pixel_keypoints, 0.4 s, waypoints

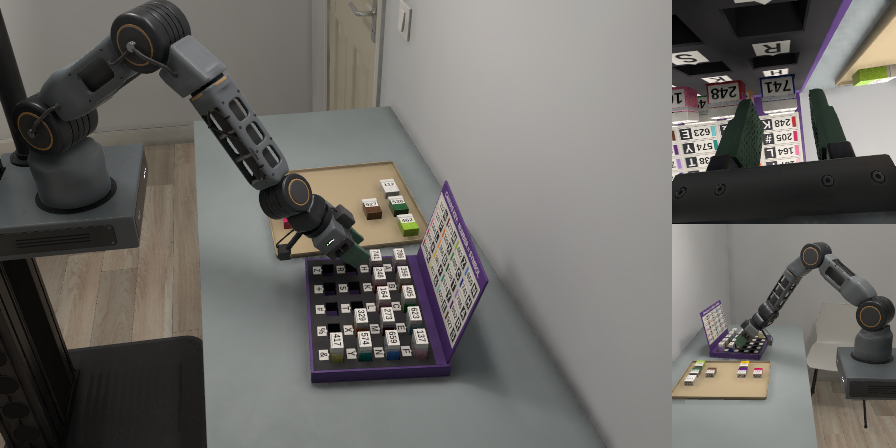R 38 49 1174, 67 51 54, -21 -57 80, 43. Base. Camera 804, 2 -81 -59

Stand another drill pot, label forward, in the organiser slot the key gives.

R478485499523532525502510517 B500500500
